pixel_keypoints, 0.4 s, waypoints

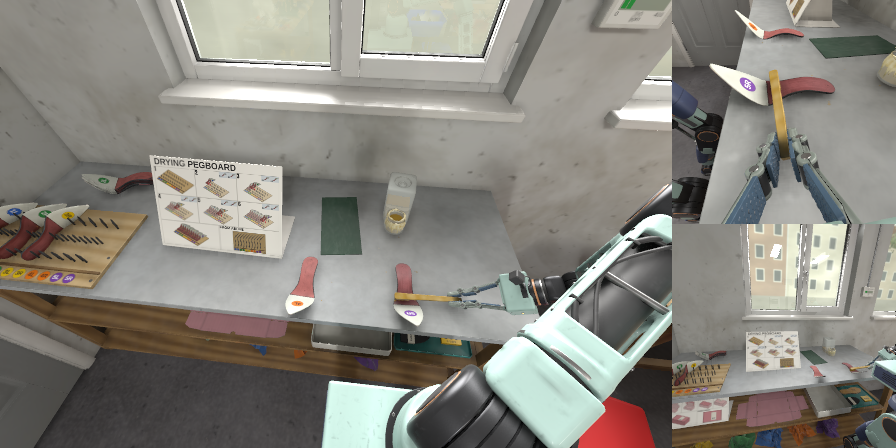R 343 215 784, -78 25 58, 5 -89 45, 13. Base. Head 6 49. Camera 763, 0 -66 -75

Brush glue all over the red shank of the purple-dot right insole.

R659604502614617505612604500 B500500500 E499500
